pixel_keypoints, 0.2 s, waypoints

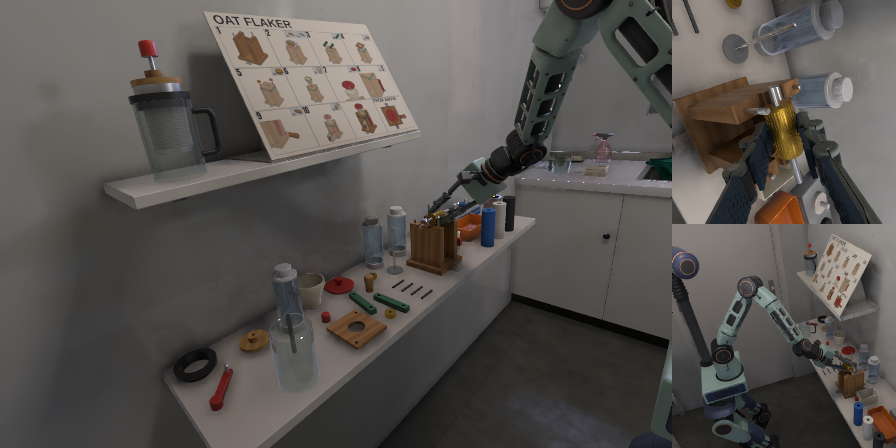R 293 -30 946, -44 50 75, -54 -81 23, 29. Base. Camera 480, -11 -94 -33

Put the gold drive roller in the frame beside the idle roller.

R635446501608491503599473501
